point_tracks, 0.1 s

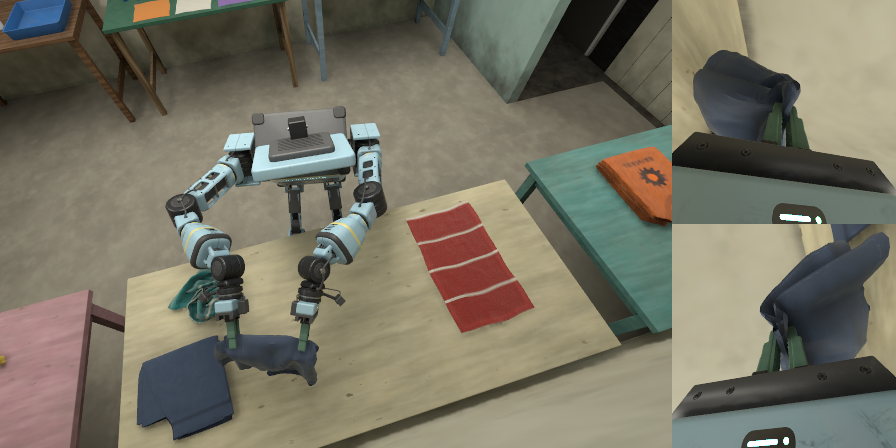R -280 327 877, 12 99 -9, 4 8 100, 12. L -90 330 865, -14 99 -8, -7 -9 -99, 7. Base. Camera 2000, -4 -50 -86
0: (229.7, 297.9, 0.888)
1: (231.4, 343.6, 0.862)
2: (235.5, 340.3, 0.893)
10: (308.3, 299.9, 0.874)
11: (301.0, 345.9, 0.851)
12: (302.7, 342.9, 0.878)
base: (0.000, 0.000, 0.000)

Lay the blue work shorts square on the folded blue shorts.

0: (229.4, 297.7, 0.888)
1: (231.4, 343.2, 0.863)
2: (235.0, 340.3, 0.891)
10: (308.0, 299.7, 0.874)
11: (300.8, 345.5, 0.852)
12: (302.3, 343.0, 0.877)
base: (0.002, -0.013, 0.008)
